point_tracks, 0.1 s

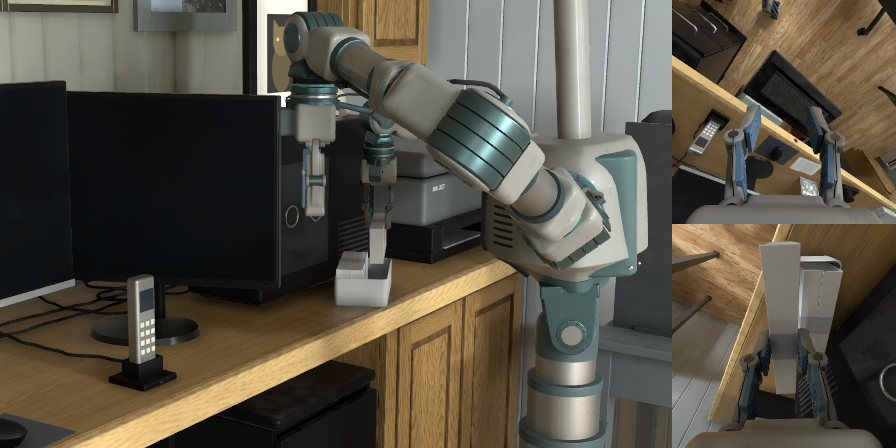R 88 -7 2214, 0 97 26, -100 -2 7, 26. L -31 -30 1432, -2 98 19, 10 19 -98, 50. Base. Camera 1405, 1 -98 -19
0: (377.8, 163.3, 2.183)
1: (388.3, 219.9, 2.212)
2: (366.1, 219.5, 2.215)
10: (312.8, 111.9, 1.409)
11: (314.0, 205.5, 1.397)
12: (309.7, 196.7, 1.466)
base: (0.000, 0.000, 0.000)

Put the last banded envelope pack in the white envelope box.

0: (376.8, 167.9, 2.207)
1: (381.0, 223.7, 2.237)
2: (371.4, 223.5, 2.239)
10: (312.7, 112.0, 1.409)
11: (313.9, 205.6, 1.397)
12: (309.7, 196.7, 1.466)
